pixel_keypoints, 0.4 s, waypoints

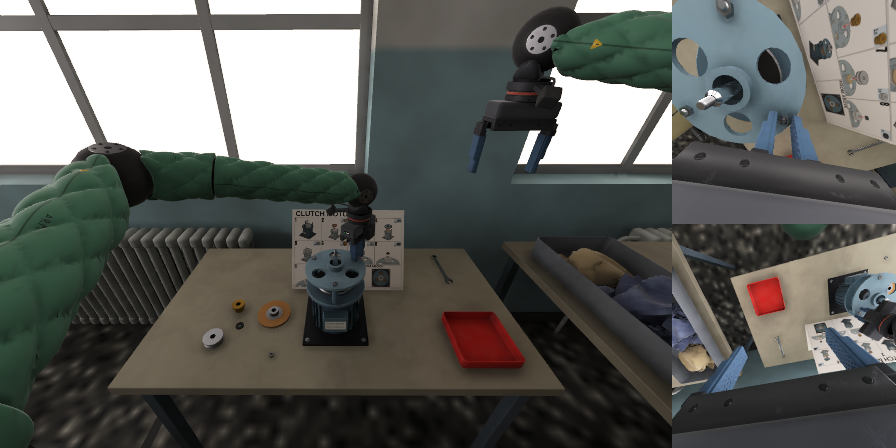R 342 -119 520, 0 86 51, -100 0 0, 110. L 63 92 757, 0 86 51, 62 -40 68, 20. Base. Head 0 30. Camera 705, 0 -86 -51

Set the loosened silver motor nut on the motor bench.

R686316500695412500633412500 L522492499523544486517545514 B500500500 E499500
